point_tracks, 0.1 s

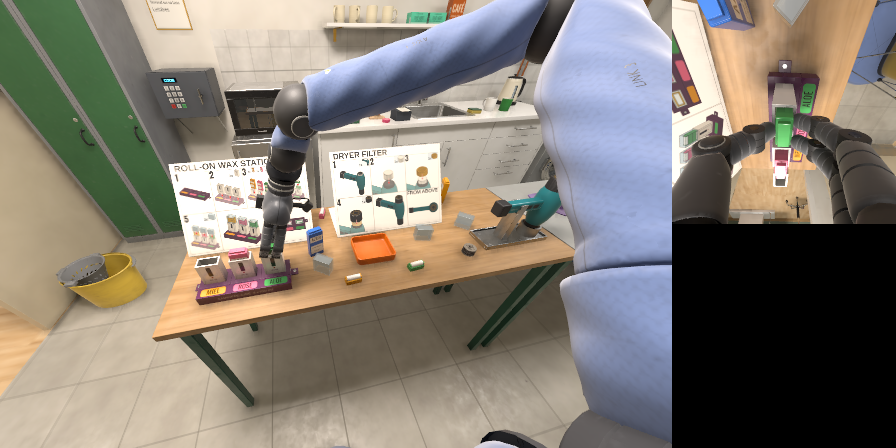R -181 60 613, -30 79 54, 19 61 -77, 19, tips 0 -21 176, 15 19 178, -15 20 178. Base. Head -8 39. Camera 559, 0 -78 -63
0: (275.7, 209.1, 0.548)
1: (269.3, 240.3, 0.628)
2: (268.8, 250.0, 0.598)
3: (0.000, -0.021, 0.176)
4: (0.015, 0.019, 0.178)
5: (-0.015, 0.020, 0.178)
base: (0.000, 0.000, 0.000)
head: (-0.146, 0.678)

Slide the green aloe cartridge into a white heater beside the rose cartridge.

0: (275.7, 209.4, 0.548)
1: (269.3, 240.0, 0.631)
2: (268.8, 250.9, 0.597)
3: (0.000, -0.024, 0.176)
4: (0.015, 0.022, 0.178)
5: (-0.015, 0.023, 0.178)
